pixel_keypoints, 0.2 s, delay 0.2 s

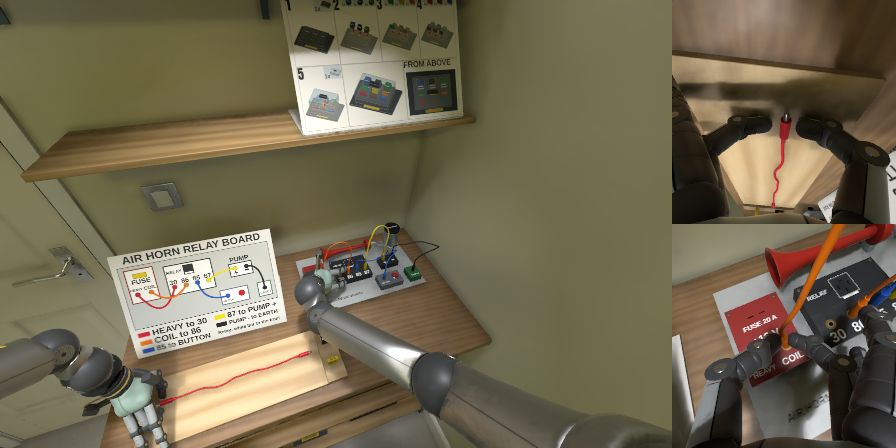R -49 174 921, 8 1 100, 100 2 -8, 4, tips 0 -11 144, 23 77 145, 0 10 146, -23 78 145. L -429 448 680, 22 72 65, -35 -57 75, 21, tips 0 20 129, 23 -98 133, 0 -18 131, -23 -102 129. Base. Camera 792, 0 -77 -64

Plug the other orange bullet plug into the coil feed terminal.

R480590510483580509487579509t500519491i500501500m500468481r500500500 L295743502330753505327783497t500501501i500495495m500500500r500500500 B500500500
